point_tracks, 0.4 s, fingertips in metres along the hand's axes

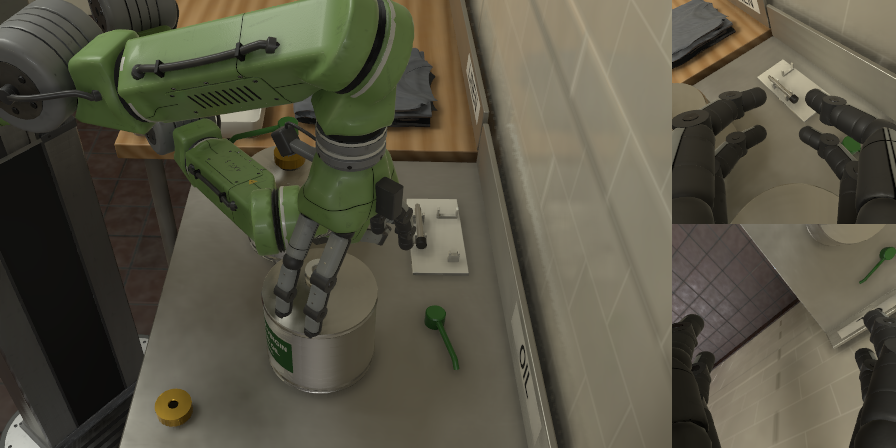R 12 46 715, 0 73 68, 64 -52 56, 126, tips 18 -74 147, 18 74 147, -18 74 147, -18 -74 147. L 57 -27 1078, 50 -9 86, 74 56 -37, 31, tips 18 25 147, 18 -22 147, -18 -23 146, -18 22 147. Base. Camera 938, 0 -73 -68
0: (349.1, 176.2, 0.633)
1: (297.9, 312.8, 0.674)
2: (390.8, 230.6, 0.756)
3 thumb: (0.018, -0.074, 0.147)
4 index: (0.018, 0.074, 0.147)
5 middle: (-0.018, 0.074, 0.147)
6 ring: (-0.018, -0.074, 0.147)
10: (333.1, 211.2, 0.975)
11: (386.1, 214.6, 1.069)
12: (360.3, 195.9, 1.088)
13 thumb: (0.018, 0.025, 0.147)
14 index: (0.018, -0.022, 0.147)
15 middle: (-0.018, -0.023, 0.146)
16 ring: (-0.018, 0.022, 0.147)
base: (0.000, 0.000, 0.000)

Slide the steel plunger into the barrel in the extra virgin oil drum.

0: (349.4, 175.8, 0.633)
1: (298.2, 312.5, 0.674)
2: (391.0, 230.3, 0.756)
10: (395.5, 180.0, 1.016)
11: (411.4, 199.8, 1.130)
12: (388.6, 188.5, 1.137)
13 thumb: (0.018, 0.021, 0.147)
14 index: (0.018, -0.020, 0.147)
15 middle: (-0.018, -0.021, 0.146)
16 ring: (-0.018, 0.020, 0.147)
